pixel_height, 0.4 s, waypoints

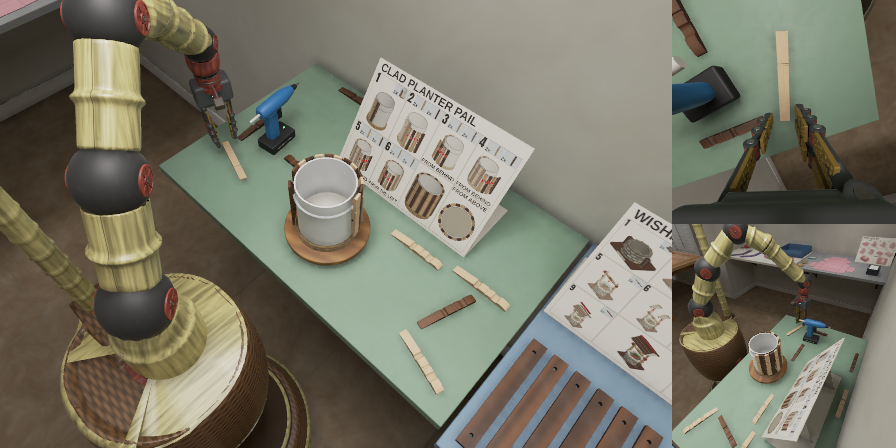R -302 948 920, 2 100 -4, -89 0 -45, 36. Base. Camera 1001, 0 83 55, 100 0 0

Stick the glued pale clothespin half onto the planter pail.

R225140028500500500496
